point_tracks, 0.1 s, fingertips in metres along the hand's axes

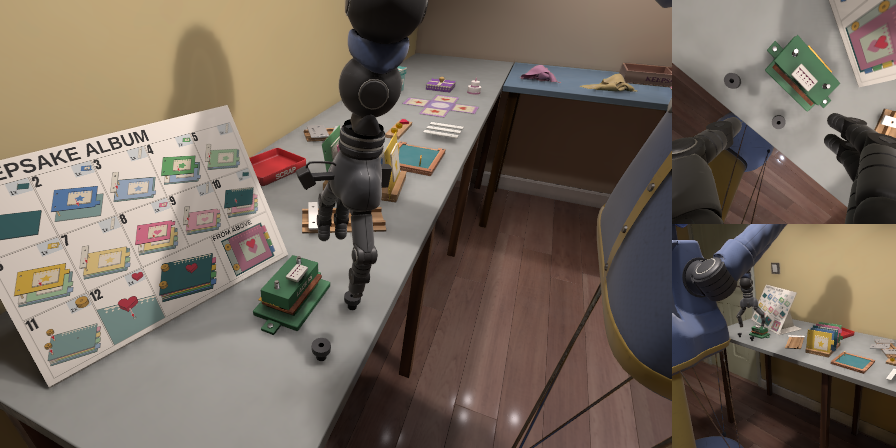R 13 47 666, -11 83 55, -26 -56 78, 113, tips 0 -69 177, 15 67 179, -15 68 178. Base. Camera 509, 1 -84 -54
0: (353.4, 186.5, 0.600)
1: (355.9, 281.4, 0.614)
2: (332.2, 228.9, 0.719)
3 thumb: (0.000, -0.069, 0.177)
4 index: (0.015, 0.067, 0.179)
5 middle: (-0.015, 0.068, 0.178)
base: (0.000, 0.000, 0.000)

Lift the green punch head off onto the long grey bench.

0: (342.3, 185.1, 0.602)
1: (337.0, 279.9, 0.615)
2: (327.4, 226.6, 0.723)
